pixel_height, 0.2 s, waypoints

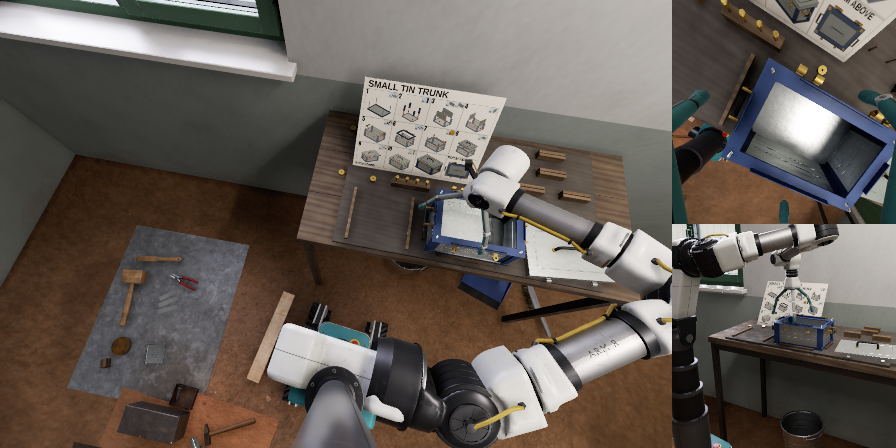R 365 909 377, 3 100 4, 98 -2 -21, 175, tips 0 -119 185, 103 59 184, -103 60 184. Base. Camera 1049, 0 93 36, 100 1 0

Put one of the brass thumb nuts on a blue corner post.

R462212163500500500500t500500500i501500500m500500500
